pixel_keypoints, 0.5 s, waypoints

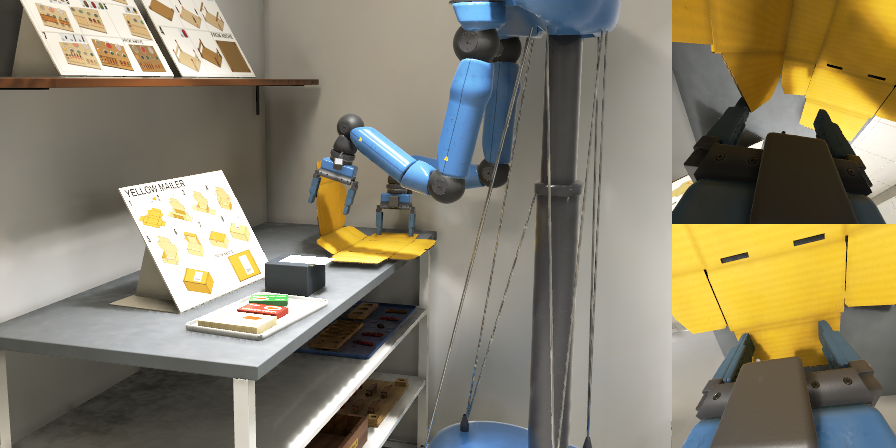R 189 26 2744, -5 100 1, -96 -5 29, 94. L -19 -55 2391, -26 94 24, 92 32 -23, 94. Base. Camera 492, 0 -99 -16

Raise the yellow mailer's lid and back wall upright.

R559462501576519500539516501 L545411484549483488512459487 B500500500
